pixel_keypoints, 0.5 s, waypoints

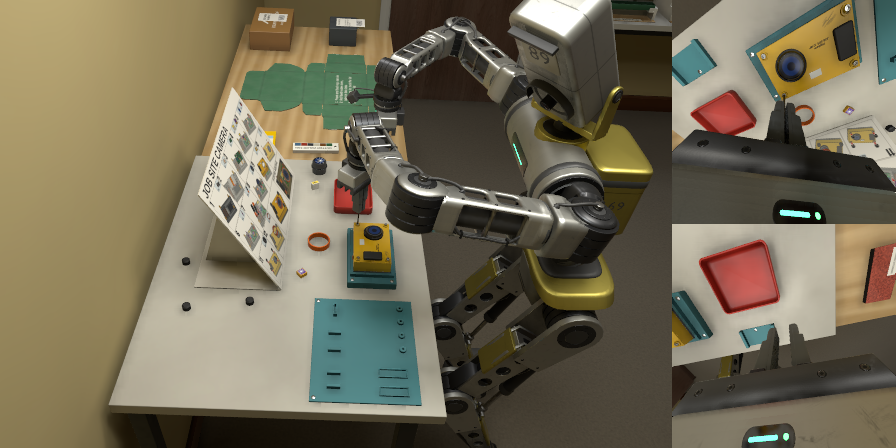R 118 -196 1454, -4 75 66, 2 -66 75, 16. L 53 -42 1292, -3 74 67, -65 49 -58, 2. Base. Camera 942, 4 -74 -67

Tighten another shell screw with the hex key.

R549324500 L527402489522470490525464489 B500500500
